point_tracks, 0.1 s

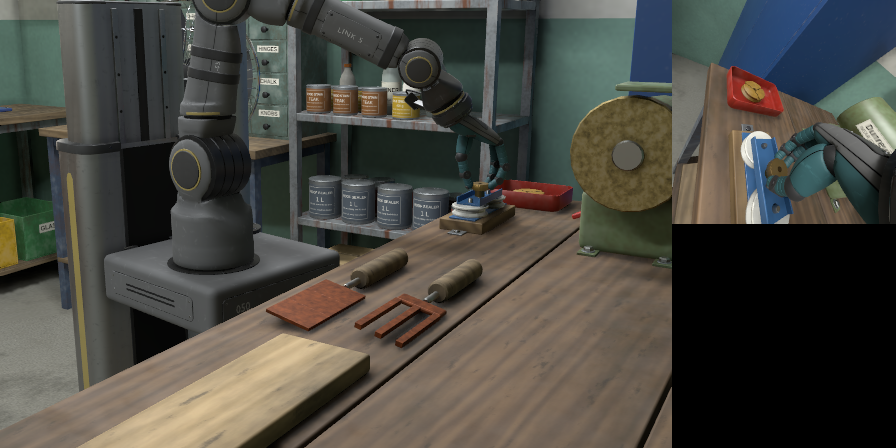R 230 -68 1270, -1 97 24, 99 -4 17, 20, tips 11 24 104, 18 56 105, 3 58 106. Base. Camera 312, 0 -97 -25
0: (481.5, 105.6, 1.241)
1: (465.7, 181.0, 1.267)
2: (489.7, 180.3, 1.273)
3: (0.011, 0.024, 0.104)
4: (0.018, 0.056, 0.105)
5: (0.003, 0.058, 0.106)
base: (0.000, 0.000, 0.000)

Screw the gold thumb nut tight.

0: (481.6, 105.9, 1.242)
1: (470.1, 180.6, 1.273)
2: (486.1, 181.1, 1.269)
3: (0.014, 0.038, 0.100)
4: (0.018, 0.047, 0.103)
5: (0.003, 0.051, 0.104)
